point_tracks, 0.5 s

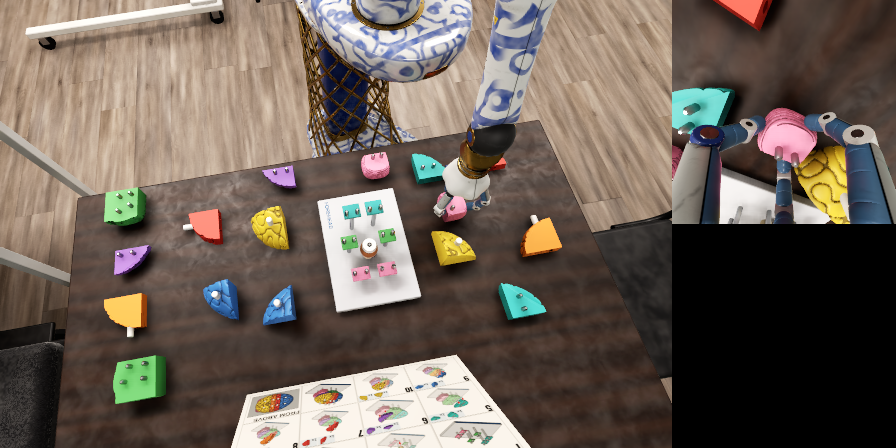R 263 -51 863, 4 38 92, 18 91 -38, 50, tips 0 -32 146, 30 17 146, -28 16 146. Base. Camera 1566, -3 -38 -92
0: (467.4, 173.1, 0.752)
1: (447.8, 186.4, 0.876)
2: (457.0, 214.1, 0.849)
3: (0.000, -0.032, 0.146)
4: (0.030, 0.017, 0.146)
5: (-0.028, 0.016, 0.146)
base: (0.000, 0.000, 0.000)

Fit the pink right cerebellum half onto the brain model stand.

0: (468.8, 167.2, 0.706)
1: (450.5, 185.0, 0.827)
2: (455.0, 208.3, 0.806)
3: (0.000, -0.017, 0.141)
4: (0.009, 0.006, 0.138)
5: (-0.008, 0.004, 0.137)
